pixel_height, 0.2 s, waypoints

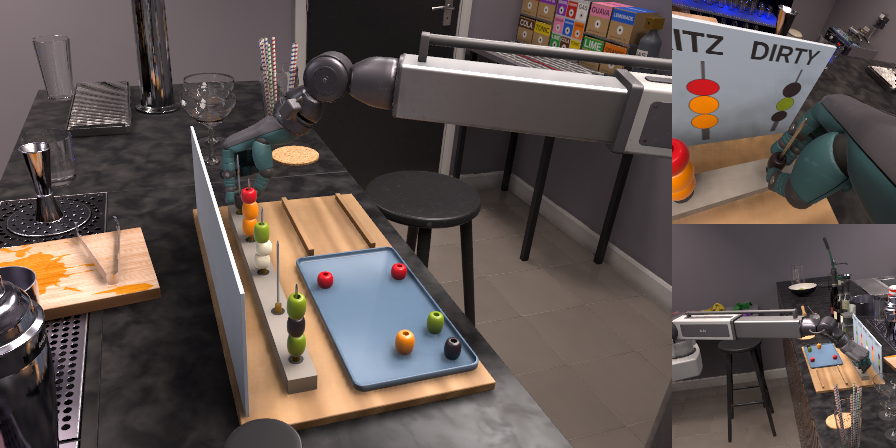R -133 411 857, -12 95 -27, -92 0 39, 12, tips 15 33 121, 24 61 123, 6 59 123, -8 30 70, -17 31 62. Base. Camera 471, 2 47 88, 100 -4 0

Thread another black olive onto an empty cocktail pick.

R240195060500500500499t499500500i500501500m500501500r500500499l500500499 B500500500
